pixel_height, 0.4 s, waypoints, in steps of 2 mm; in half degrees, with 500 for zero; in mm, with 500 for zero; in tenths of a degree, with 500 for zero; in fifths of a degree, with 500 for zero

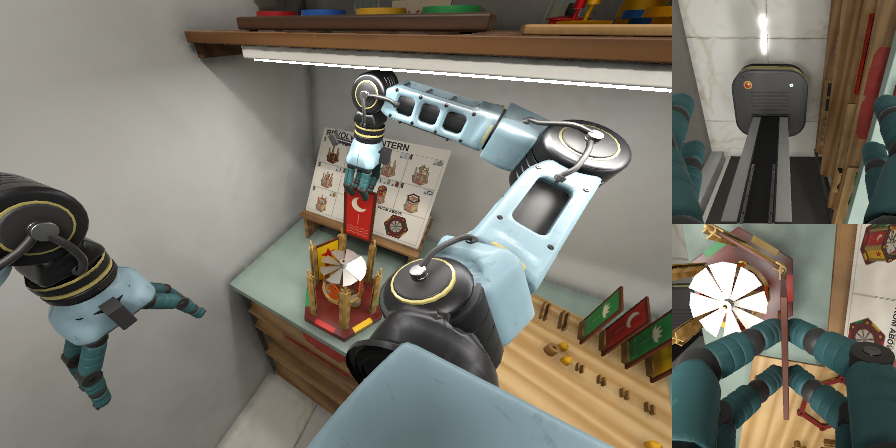R 59 311 500, -6 100 5, 50 -1 87, 0, tips 19 -6 130, 19 7 130, -19 8 130, -19 -6 130. L -264 344 158, 0 100 0, 50 0 86, 112, tips 19 66 131, 19 -66 131, -19 -66 131, -19 66 131. Base. Head -60 39. Camera 1458, 0 63 77, 100 0 0

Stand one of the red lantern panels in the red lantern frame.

R357227516500499500501t500521488i500466474m500465474r500534473 L147341557 B500500500 E501500
